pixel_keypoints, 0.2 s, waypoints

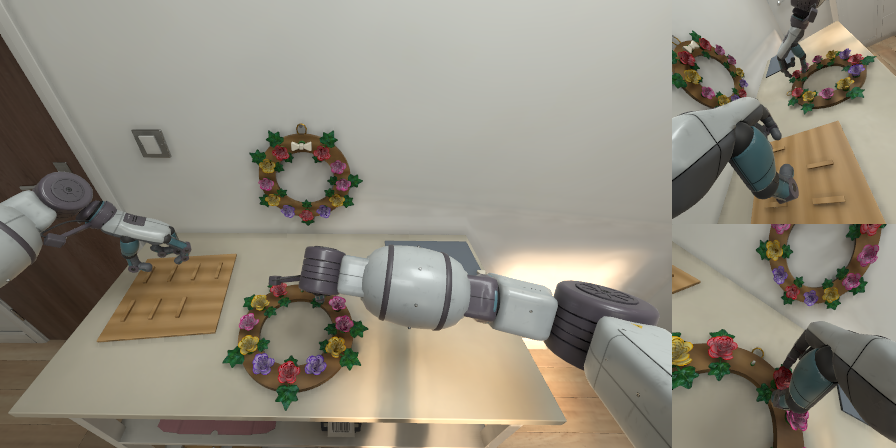R -39 174 768, 1 74 67, 4 -67 74, 26, tips 21 27 154, 22 92 155, 9 54 91. L -439 107 718, 0 79 62, -94 21 -27, 31, tips 24 -23 135, 24 -93 136, 8 -55 93. Base. Head 0 38. Camera 670, 0 -79 -62

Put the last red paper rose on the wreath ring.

R483551502484602506486585498t500501500i500499500m500500500 L310507500320564502338558499t500500500i500500500m500500500 B500500500
